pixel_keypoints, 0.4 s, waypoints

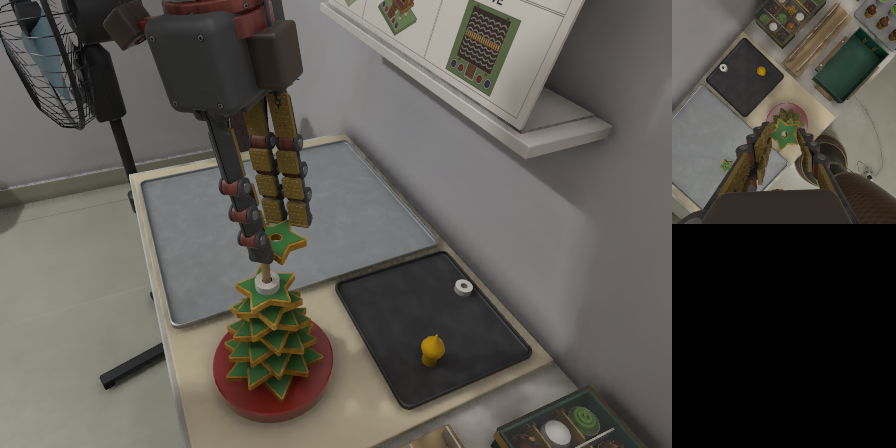R -56 -1 393, 12 78 62, -34 61 -71, 41. Camera 497, 4 -76 -65

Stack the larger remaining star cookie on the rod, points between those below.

R389320526437481516408539526
